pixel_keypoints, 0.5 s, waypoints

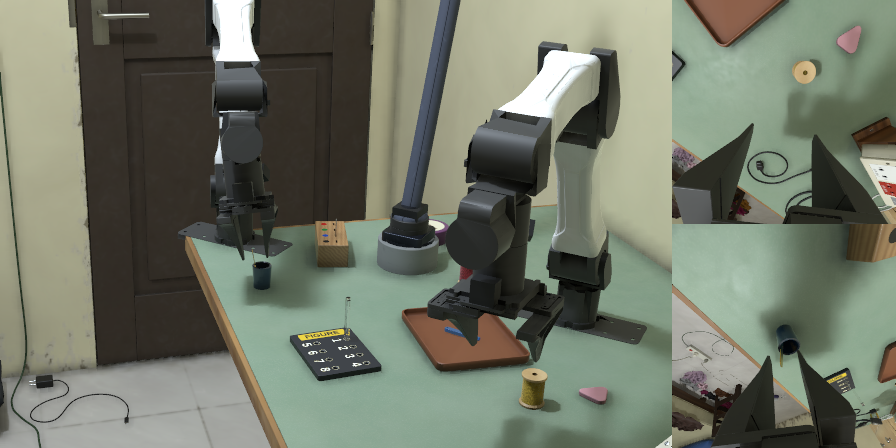R -125 42 1572, 10 99 11, 99 -11 0, 34. L 199 141 1202, -2 94 34, 87 18 -46, 75. Camera 668, 3 -93 -36

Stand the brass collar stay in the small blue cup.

R410383490397503490440497490
